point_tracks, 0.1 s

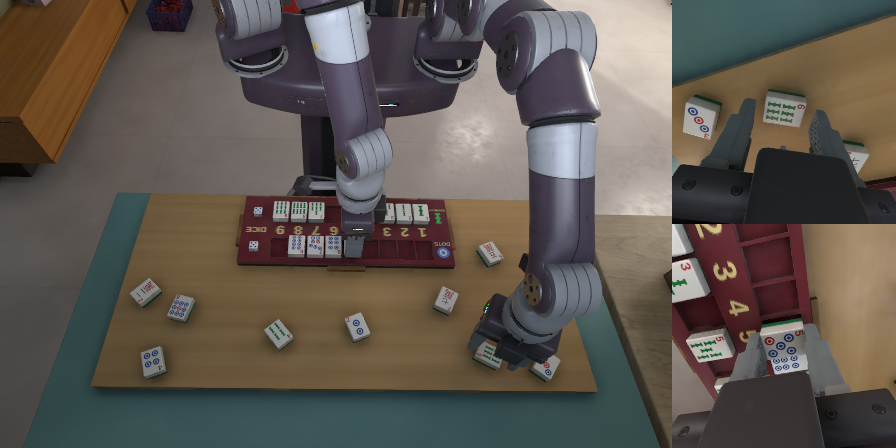R 31 29 756, -3 56 83, -1 83 -56, 39. L 249 198 660, -3 57 82, -88 -40 25, 54. Base. Camera 710, 3 -56 -83
0: (356.8, 198.1, 0.657)
1: (351.7, 225.3, 0.773)
2: (352.3, 253.1, 0.740)
10: (523.8, 320.6, 0.562)
11: (470.8, 338.1, 0.670)
12: (516.6, 360.6, 0.651)
base: (0.000, 0.000, 0.000)

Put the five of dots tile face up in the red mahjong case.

0: (356.5, 201.5, 0.667)
1: (351.3, 230.8, 0.780)
2: (352.0, 253.6, 0.751)
10: (520.2, 323.0, 0.572)
11: (468.6, 339.9, 0.680)
12: (513.6, 362.1, 0.662)
